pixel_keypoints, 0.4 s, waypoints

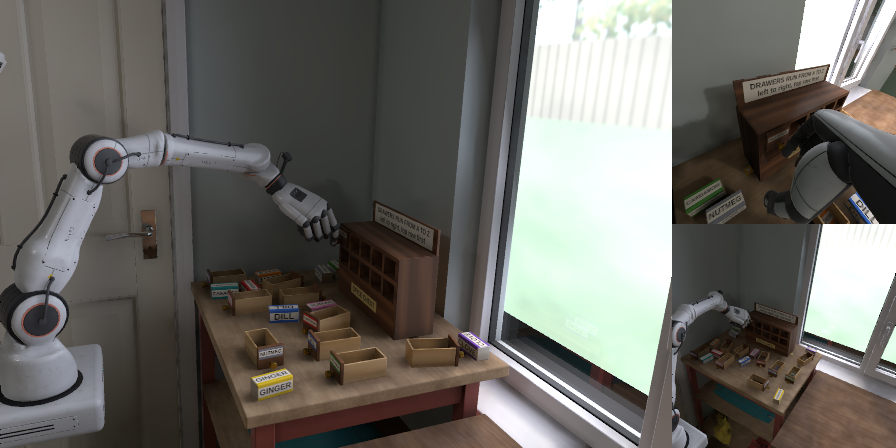R -45 39 1585, 21 77 60, 83 18 -52, 42, tips 21 22 176, 21 110 178, 9 62 105, -14 57 94, -30 55 84. Base. Camera 600, 3 -97 -25

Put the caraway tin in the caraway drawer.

R457473480456521480476528479t500500500i500501500m500500500r500500500l500500499
